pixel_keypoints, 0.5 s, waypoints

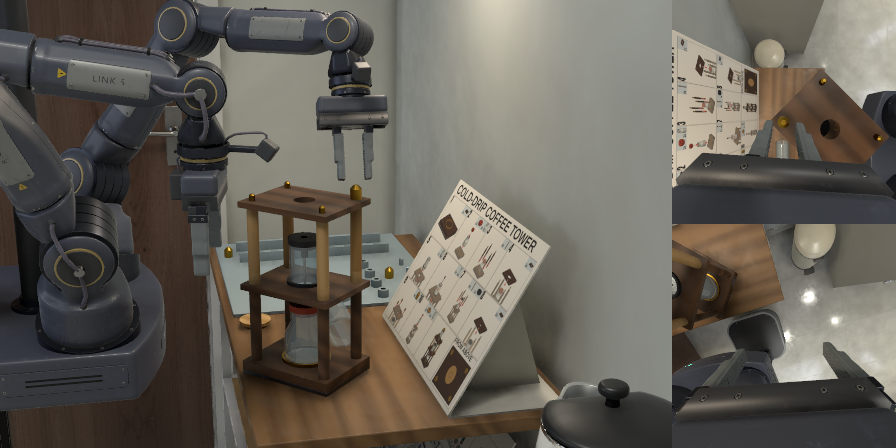R -175 38 1352, 1 96 29, -1 29 -96, 110. L 30 -83 1580, 5 100 -7, -99 4 -10, 32. Base. Camera 712, -1 -96 -28

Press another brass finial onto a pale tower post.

R368413501378519500365562500 L519295548508401548539399552 B500500500
